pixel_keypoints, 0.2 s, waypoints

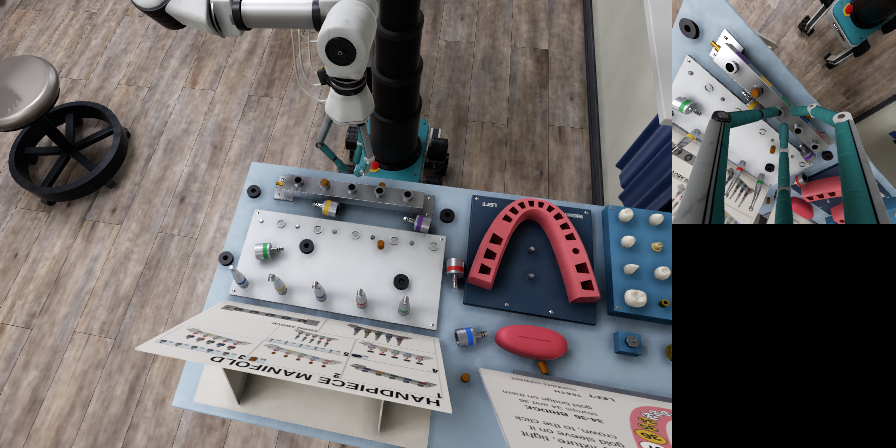R 33 -117 934, 6 56 83, 100 -9 -1, 21, tips 0 -17 199, 15 9 200, -15 8 199. Base. Camera 868, -8 -45 -89

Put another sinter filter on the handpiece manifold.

R541348542530423525551414534t500500500i500500500m500501500 B500500500
